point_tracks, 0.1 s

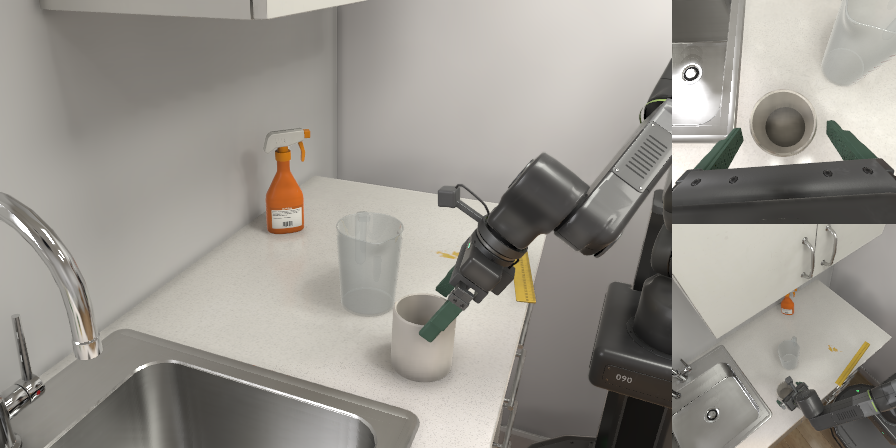R 144 118 838, -49 71 51, 33 -39 86, 110. Camera 558, 0 -91 -42
0: (489.9, 248.5, 0.777)
1: (428.4, 332.5, 0.783)
2: (445.0, 284.8, 0.894)

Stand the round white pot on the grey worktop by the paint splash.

0: (476.4, 263.6, 0.792)
1: (416.0, 345.9, 0.797)
2: (433.9, 297.3, 0.909)
